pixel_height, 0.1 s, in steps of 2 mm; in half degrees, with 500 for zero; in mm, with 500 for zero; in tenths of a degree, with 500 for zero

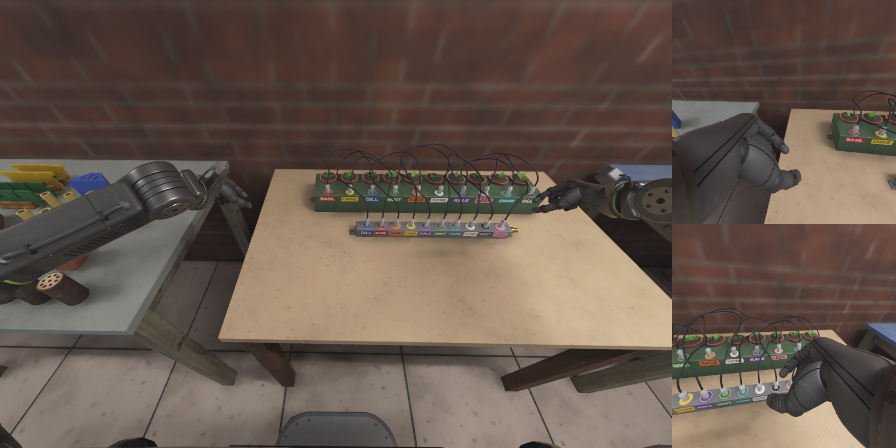R 469 371 407, -50 82 29, 51 0 86, 15, tips 13 20 105, 13 58 105, 5 37 62, -8 34 56, -18 33 50. L -215 367 422, 50 82 27, 48 0 -88, 15, tips 13 -20 104, 13 -58 106, 5 -37 62, -9 -33 56, -18 -32 50. Base. Camera 1409, 0 73 68, 100 0 0

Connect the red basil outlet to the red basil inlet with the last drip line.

R540203520500501500499t500500500i500500500m500500500r500500500l500500500 L242199521499499500499t500500500i500500500m500500500r500500500l500500500 B500500500
